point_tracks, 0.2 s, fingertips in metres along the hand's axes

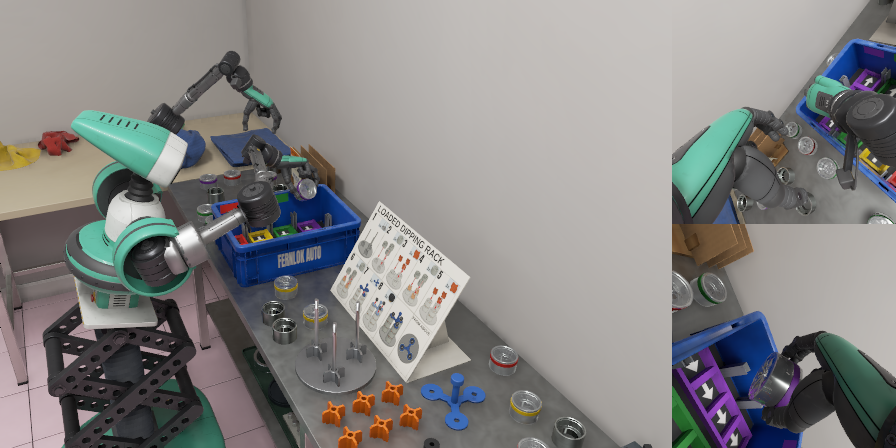R -97 -114 1998, 46 86 21, 67 -50 54, 60, tips 16 9 124, 24 84 125, 7 85 125, -10 43 56, -22 42 51. L -241 -305 1978, -13 85 51, -98 -3 -20, 73, tips 15 -3 125, 24 -91 125, 6 -91 126, -10 -40 66, -21 -39 60. Base. Camera 1059, 1 -87 -49
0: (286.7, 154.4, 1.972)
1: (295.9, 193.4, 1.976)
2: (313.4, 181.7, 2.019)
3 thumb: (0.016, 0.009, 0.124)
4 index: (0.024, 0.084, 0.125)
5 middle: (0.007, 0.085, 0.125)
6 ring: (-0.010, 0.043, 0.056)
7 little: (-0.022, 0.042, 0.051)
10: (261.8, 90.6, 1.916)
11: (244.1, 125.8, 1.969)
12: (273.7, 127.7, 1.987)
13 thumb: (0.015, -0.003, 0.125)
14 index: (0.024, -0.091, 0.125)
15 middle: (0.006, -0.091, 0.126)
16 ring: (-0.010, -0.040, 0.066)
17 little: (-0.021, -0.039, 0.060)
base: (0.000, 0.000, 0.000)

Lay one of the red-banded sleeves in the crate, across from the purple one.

0: (293.7, 151.0, 1.978)
1: (297.8, 189.7, 2.002)
2: (313.9, 181.5, 2.031)
3 thumb: (0.017, 0.045, 0.116)
4 index: (0.023, 0.066, 0.123)
5 middle: (0.006, 0.066, 0.121)
6 ring: (-0.011, 0.043, 0.055)
10: (255.6, 97.0, 1.976)
11: (239.6, 131.6, 2.029)
12: (268.5, 132.8, 2.045)
13 thumb: (0.015, -0.002, 0.125)
